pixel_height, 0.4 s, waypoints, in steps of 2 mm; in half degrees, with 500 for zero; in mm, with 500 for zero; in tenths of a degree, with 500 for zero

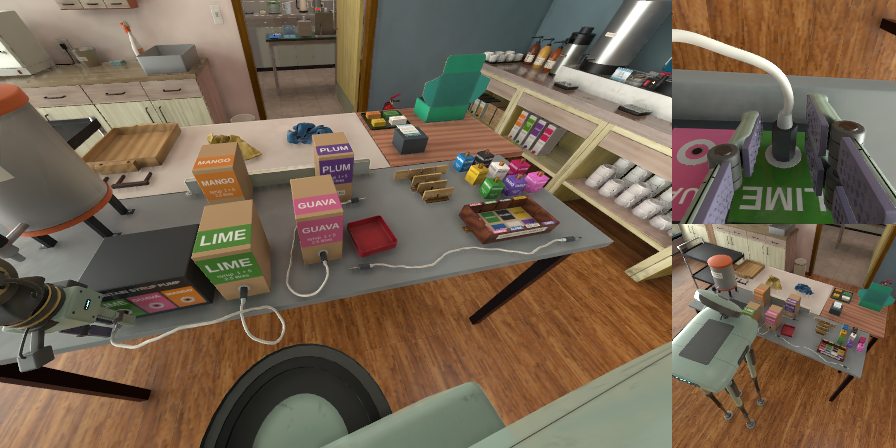R -466 489 166, -4 98 17, -97 0 -25, 31. Base. Camera 1346, 0 74 68, 100 0 0

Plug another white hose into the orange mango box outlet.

R096322456498507506500
